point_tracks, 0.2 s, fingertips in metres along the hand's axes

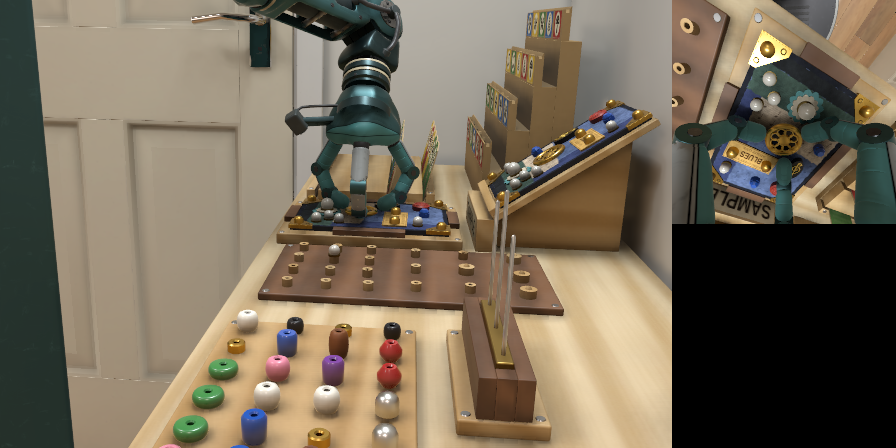R 33 -14 919, -2 96 27, 11 -27 96, 44, tips 0 -31 136, 26 15 136, -26 15 137. Base. Camera 248, 2 -96 -27
0: (363.5, 118.0, 0.887)
1: (358.8, 218.3, 0.889)
2: (362.8, 205.7, 0.950)
3 thumb: (0.000, -0.031, 0.136)
4 index: (0.026, 0.015, 0.136)
5 middle: (-0.026, 0.015, 0.137)
base: (0.000, 0.000, 0.000)

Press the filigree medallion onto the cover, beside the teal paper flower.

0: (363.0, 114.1, 0.885)
1: (358.3, 214.6, 0.887)
2: (362.4, 202.2, 0.948)
3 thumb: (0.000, -0.030, 0.136)
4 index: (0.026, 0.016, 0.136)
5 middle: (-0.027, 0.015, 0.137)
